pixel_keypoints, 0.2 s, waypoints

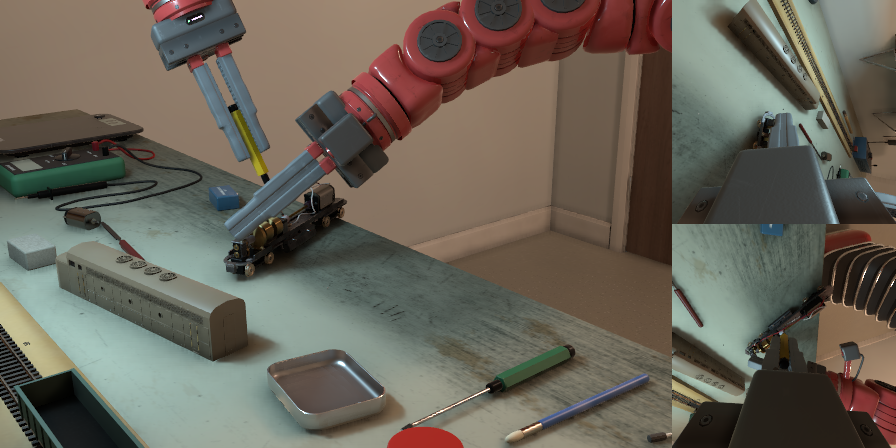R -85 -78 828, 42 90 10, 88 -43 22, 10. L -84 1 752, -76 65 -7, -64 -76 -14, 0. Camera 1140, -3 -95 -32

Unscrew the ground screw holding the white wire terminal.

R360211500405386498421374502 L506372500398489500412514500
